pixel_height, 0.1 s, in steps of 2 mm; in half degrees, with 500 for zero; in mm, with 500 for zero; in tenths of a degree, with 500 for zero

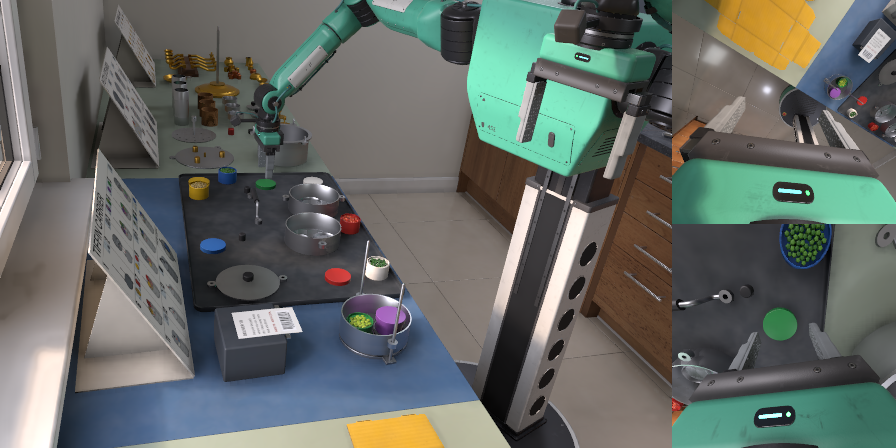R -136 687 1654, 0 100 1, -35 -1 94, 72. L 294 217 670, 0 100 0, -60 0 80, 110. Base. Camera 1504, 5 46 89, 99 -10 0

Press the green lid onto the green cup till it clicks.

R265168408 L567148643 B500500500
